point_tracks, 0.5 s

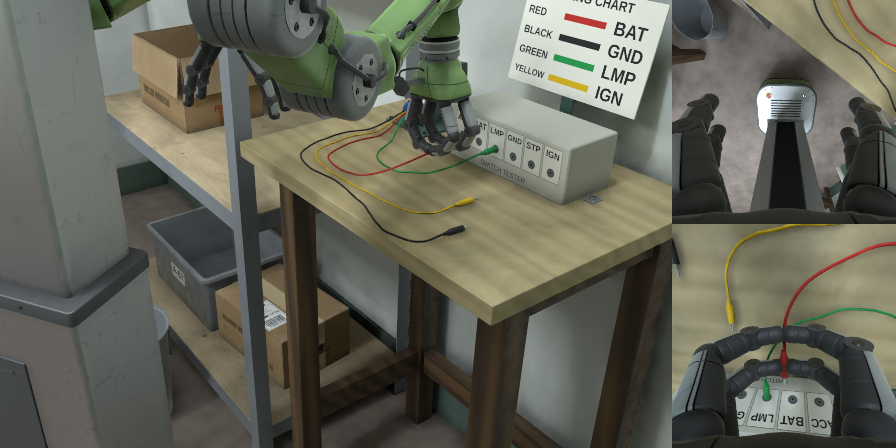R 163 -111 1180, 6 91 41, -60 -30 75, 0, tips 18 -6 130, 18 6 130, -18 9 129, -18 -9 129. L -153 -189 1155, 1 88 48, 92 18 -35, 126, tips 18 74 147, 18 -74 147, -18 -74 147, -18 74 147. Base. Camera 1376, -1 -88 -48
0: (438.6, 76.5, 1.130)
1: (443.7, 153.8, 1.172)
2: (434.7, 150.9, 1.187)
3: (0.018, -0.006, 0.130)
4: (0.018, 0.006, 0.130)
5: (-0.018, 0.009, 0.129)
6: (-0.018, -0.009, 0.129)
10: (229.0, 21.2, 1.098)
11: (277.6, 105.9, 1.130)
12: (194.4, 94.1, 1.181)
13: (0.018, 0.074, 0.147)
14: (0.018, -0.074, 0.147)
15: (-0.018, -0.074, 0.147)
16: (-0.018, 0.074, 0.147)
base: (0.000, 0.000, 0.000)

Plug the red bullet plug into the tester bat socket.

0: (446.3, 79.1, 1.175)
1: (456.1, 154.3, 1.207)
2: (447.7, 152.6, 1.223)
3: (0.018, 0.012, 0.116)
4: (0.018, -0.022, 0.107)
5: (-0.018, -0.016, 0.109)
6: (-0.018, 0.016, 0.109)
10: (228.8, 21.2, 1.097)
11: (277.3, 106.0, 1.129)
12: (194.1, 94.2, 1.180)
